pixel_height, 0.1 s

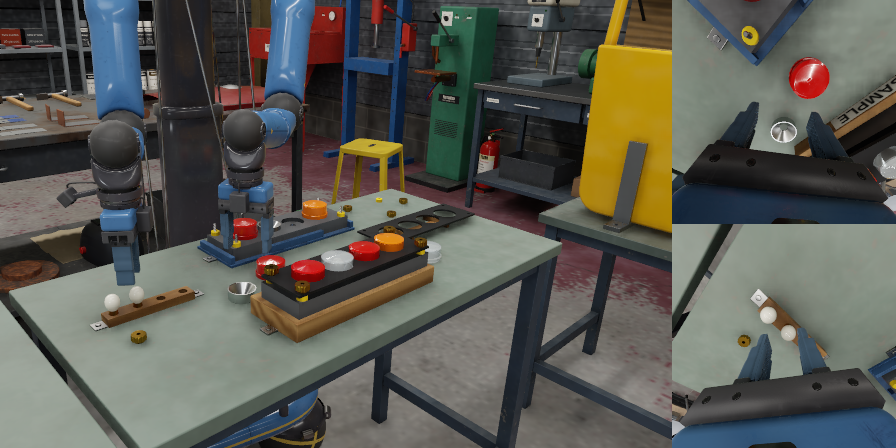R -342 440 904, 0 100 1, -14 -1 99, 38. L -159 442 1051, 0 100 1, 98 0 -21, 68. Base. Camera 525, 1 35 94, 100 -3 0

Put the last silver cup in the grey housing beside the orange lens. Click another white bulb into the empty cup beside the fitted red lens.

R113280076499500500500 L244258068499500500500
